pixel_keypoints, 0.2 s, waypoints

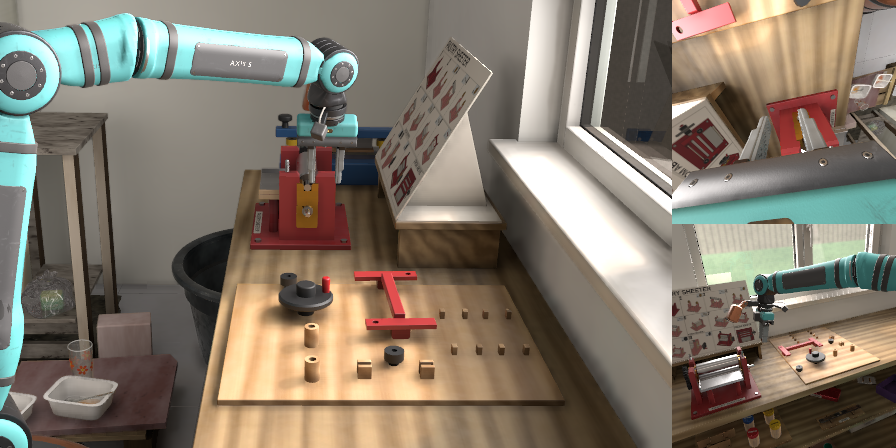R -21 -93 1649, -4 85 52, -100 -1 -7, 39. Base. Camera 1459, 2 -94 -35

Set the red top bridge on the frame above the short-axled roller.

R508371470520457472490456471 B500500500
